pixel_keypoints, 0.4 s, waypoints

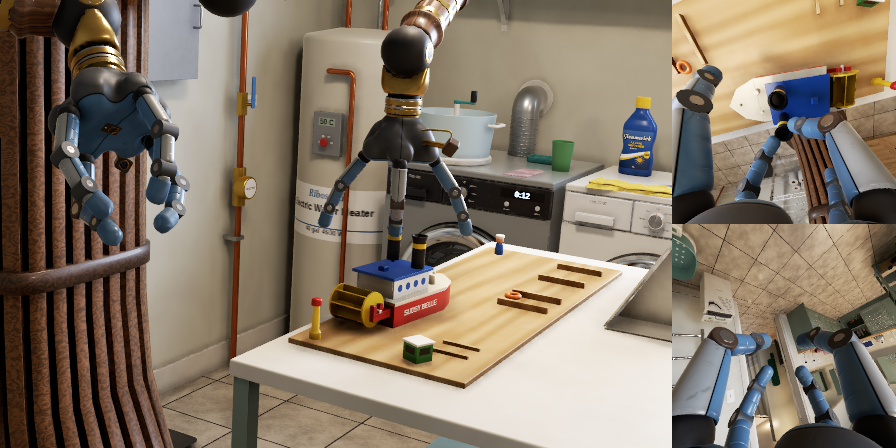R -213 -15 1031, 30 81 -50, 68 -55 -48, 56, tips 0 -38 179, 38 0 179, 0 38 179, -38 0 179. L 98 -1 1635, -5 97 22, -5 22 -97, 23, tips 0 21 178, 116 0 177, 0 -21 179, -116 0 177. Base. Camera 498, 6 -97 -22

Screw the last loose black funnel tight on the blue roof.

R276347500277505499318448501i500500500m500500500r500500500 L563386500560498498557489501t500503500i500500500m500497501r500500500 B500500500
